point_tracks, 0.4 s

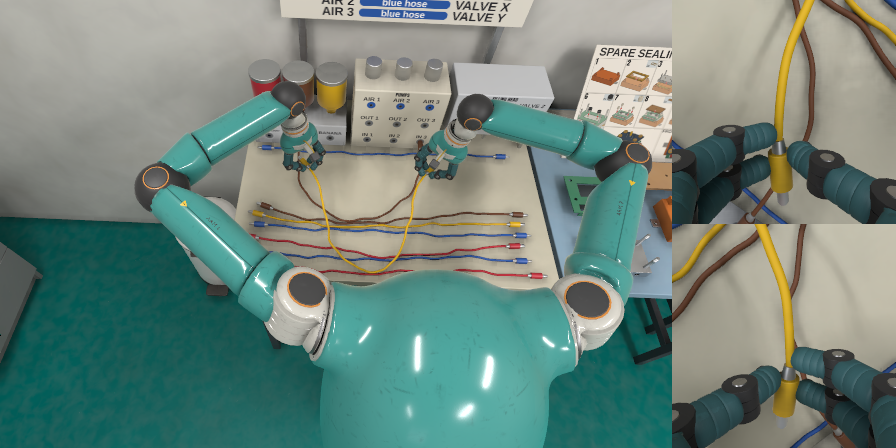R 234 -130 1077, -20 41 89, -80 -59 9, 6, tips 0 -10 143, 12 12 145, -12 14 146. L -74 -147 1073, 10 44 89, -85 50 -15, 7, tips 0 10 143, 12 -12 145, -12 -15 146. Base. Camera 951, 2 -51 -86
0: (449.4, 143.7, 0.970)
1: (432.6, 174.2, 1.076)
2: (424.0, 168.2, 1.078)
3: (0.000, -0.010, 0.143)
4: (0.012, 0.012, 0.145)
5: (-0.012, 0.014, 0.146)
10: (296.9, 134.2, 0.966)
11: (300.7, 166.8, 1.071)
12: (310.0, 161.7, 1.075)
13: (0.000, 0.010, 0.143)
14: (0.012, -0.012, 0.145)
15: (-0.012, -0.015, 0.146)
base: (0.000, 0.000, 0.000)

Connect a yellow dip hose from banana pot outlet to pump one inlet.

0: (415.4, 133.3, 1.006)
1: (398.5, 162.1, 1.111)
2: (391.6, 159.0, 1.109)
3: (0.000, 0.003, 0.135)
4: (0.012, 0.001, 0.140)
5: (-0.012, 0.000, 0.140)
10: (308.7, 124.4, 1.001)
11: (314.0, 155.6, 1.107)
12: (321.5, 153.4, 1.107)
13: (0.000, 0.000, 0.139)
14: (0.012, -0.005, 0.142)
15: (-0.012, -0.004, 0.143)
